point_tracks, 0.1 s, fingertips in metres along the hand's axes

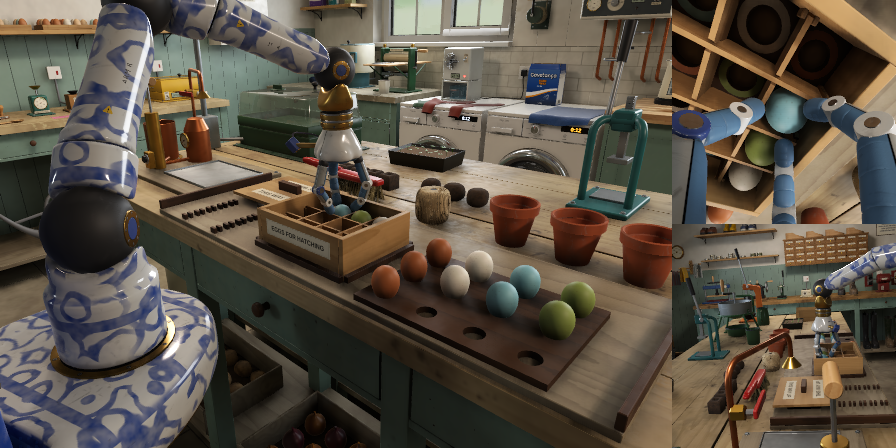R 9 -40 942, 5 92 38, 71 -30 63, 38, tips 0 -27 147, 23 14 147, -23 14 147. Base. Camera 386, -2 -93 -36
0: (336.7, 141.8, 0.897)
1: (328.8, 206.4, 0.923)
2: (349.8, 198.4, 0.960)
3 thumb: (0.000, -0.027, 0.147)
4 index: (0.023, 0.014, 0.147)
5 middle: (-0.023, 0.014, 0.147)
base: (0.000, 0.000, 0.000)

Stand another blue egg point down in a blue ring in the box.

0: (336.5, 133.3, 0.891)
1: (328.6, 198.6, 0.918)
2: (349.8, 190.9, 0.955)
4 index: (0.023, 0.013, 0.147)
5 middle: (-0.023, 0.013, 0.147)
